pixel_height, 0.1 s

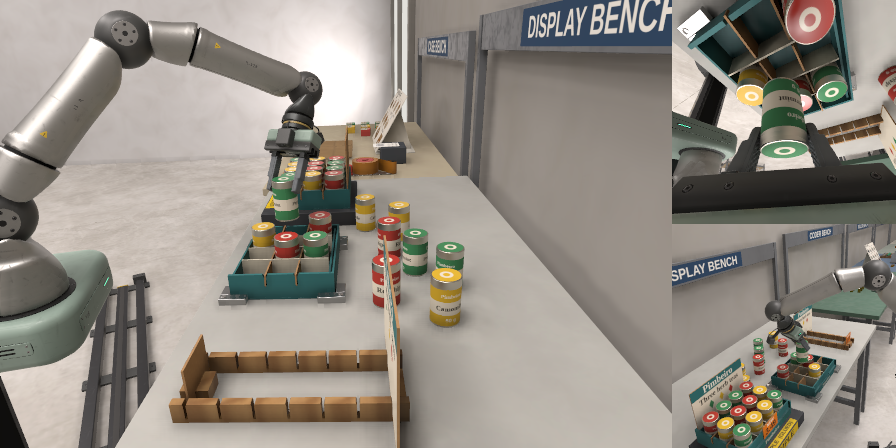R -124 268 916, -23 83 -51, 90 -1 -43, 51. Base. Camera 449, -2 36 93, 100 5 0

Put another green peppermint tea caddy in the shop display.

R271183178500516501491 B500500500
